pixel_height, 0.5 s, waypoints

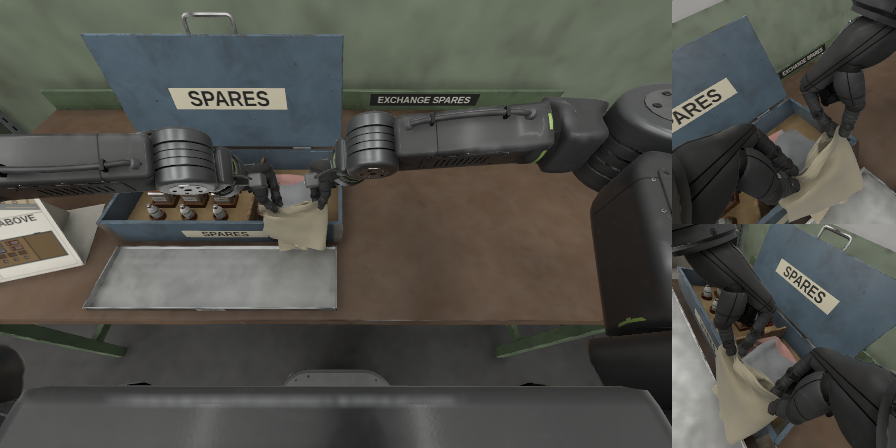R -34 388 328, -16 98 -13, -42 5 91, 0, tips 13 27 105, 20 40 105, 6 39 105, -8 36 47, -18 35 43. L -119 389 322, 25 96 -9, -15 -6 -99, 0, tips 13 -26 105, 20 -38 104, 7 -39 106, -8 -36 47, -18 -35 42. Base. Head 0 55. Camera 547, 0 82 57, 100 0 0

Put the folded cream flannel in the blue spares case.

R322182088484500493500t501517495i498494497m499494496r500499500l500500500 L287184090483500503499t501486496i498505498m498507496r500500500l500500500 B500500500
